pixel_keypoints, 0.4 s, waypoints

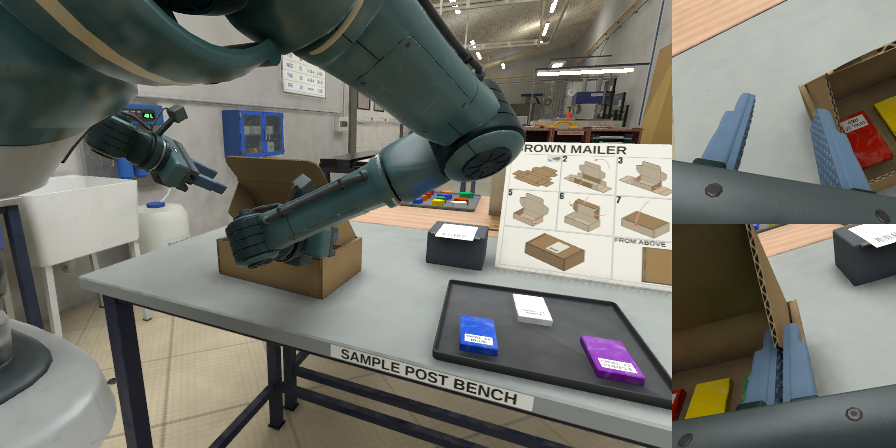R -11 19 689, 48 -1 88, 87 15 -48, 2. L -250 -90 778, 55 26 79, 54 62 -58, 44. Base. Camera 1157, 0 -97 -25

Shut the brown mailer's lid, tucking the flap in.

R455520501490515499497517503 L336352517386420507382385513
